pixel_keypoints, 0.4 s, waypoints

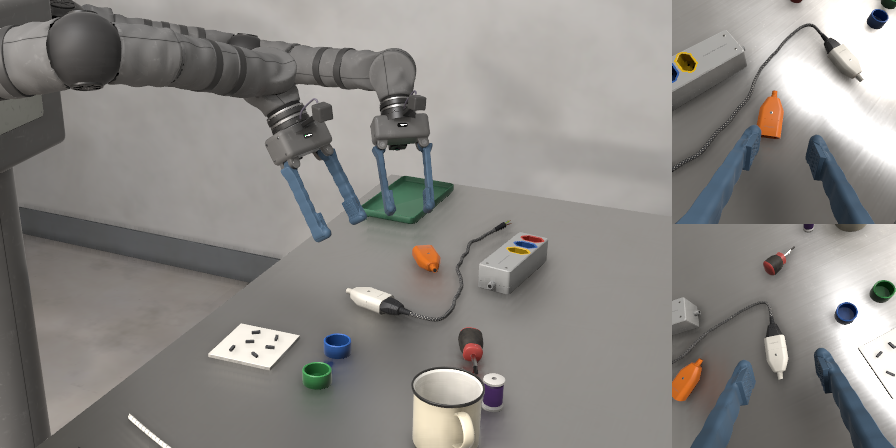R 4 -3 1462, 44 90 -1, -66 32 -68, 68. L 129 -35 1657, 10 97 -23, -99 7 -14, 52. Camera 689, -1 -93 -38

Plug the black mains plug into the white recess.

R468392500519482500482509500 L544339503530436503569433503
